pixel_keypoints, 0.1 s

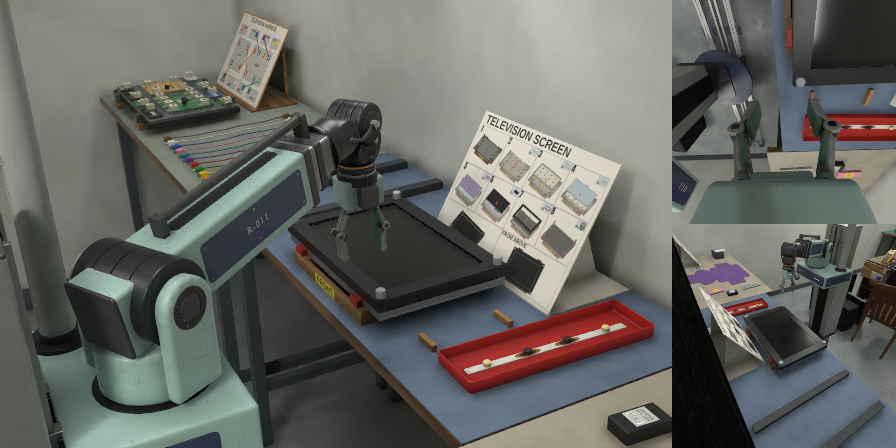R 45 41 1527, 7 91 40, 90 -23 37, 60. Base. Camera 1632, -6 -91 -40

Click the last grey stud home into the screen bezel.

R506421486489527486530511486
